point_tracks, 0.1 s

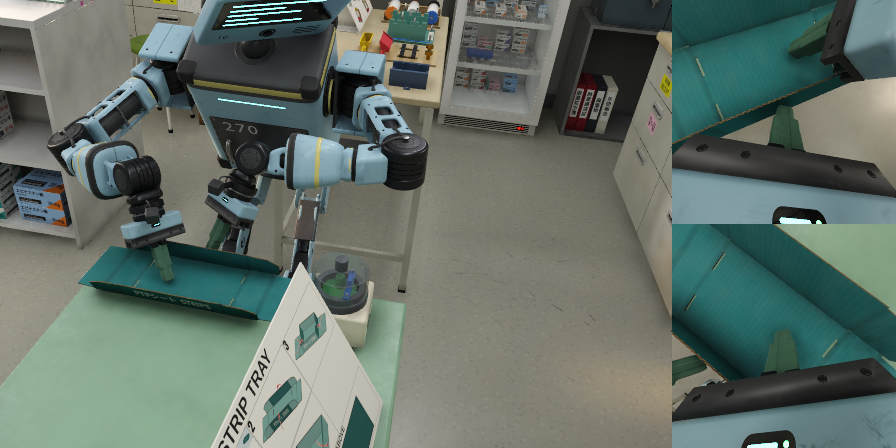R -346 103 1255, 23 95 19, -79 30 -54, 0. L -262 48 1304, -45 88 16, -69 -45 57, 0. Base. Camera 824, 6 -83 -56
0: (149.0, 217.2, 1.232)
1: (170.4, 271.7, 1.260)
2: (161.2, 275.0, 1.249)
10: (235.5, 195.2, 1.285)
11: (209.0, 243.2, 1.310)
12: (214.4, 247.6, 1.298)
base: (0.000, 0.000, 0.000)

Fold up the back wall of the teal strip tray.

0: (149.2, 220.3, 1.236)
1: (170.4, 274.5, 1.265)
2: (161.3, 277.9, 1.254)
10: (259.8, 193.6, 1.303)
11: (227.2, 237.3, 1.325)
12: (231.7, 242.2, 1.313)
